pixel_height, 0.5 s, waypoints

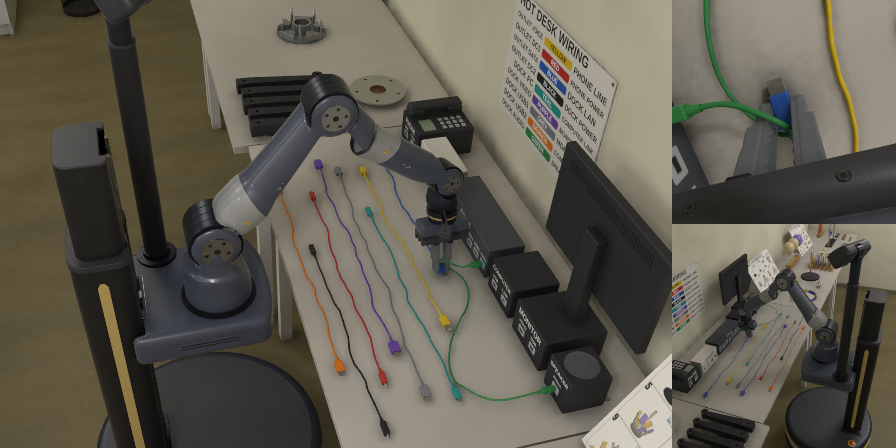R 267 1256 1334, 6 98 -20, -96 1 -27, 14. Base. Camera 1280, 1 65 76, 100 -2 0

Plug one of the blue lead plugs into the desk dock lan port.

R440239071499470500486 B500500500
